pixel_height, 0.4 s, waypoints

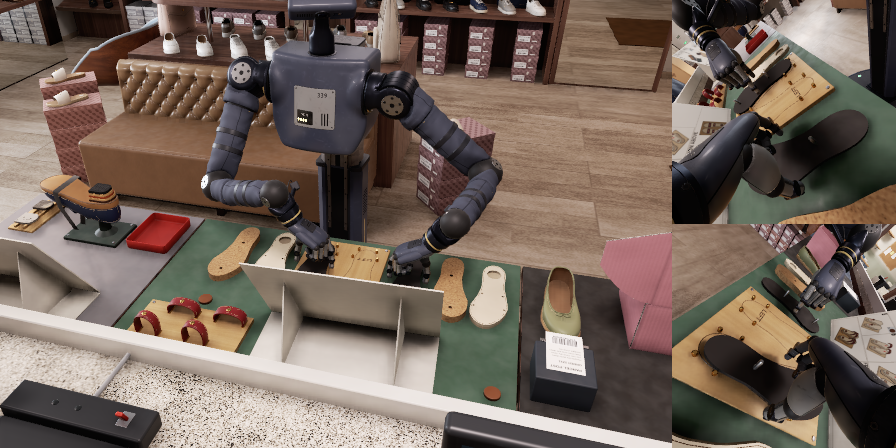R -70 939 1257, -5 100 0, 96 4 -28, 56, tips 15 -2 125, 15 95 126, 7 43 74, -10 40 66, -21 39 60. L 176 957 1208, -1 100 0, 96 1 -27, 54, tips 15 0 124, 15 -94 125, 6 -43 75, -10 -40 66, -21 -39 59. Camera 988, -1 55 84, 100 1 0

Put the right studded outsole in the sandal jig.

R312261048500501507499t500500500i500500500m499500500r500500500l500500500 L406275031500500500501t500501500i500500500m500500500r500500500l500500500
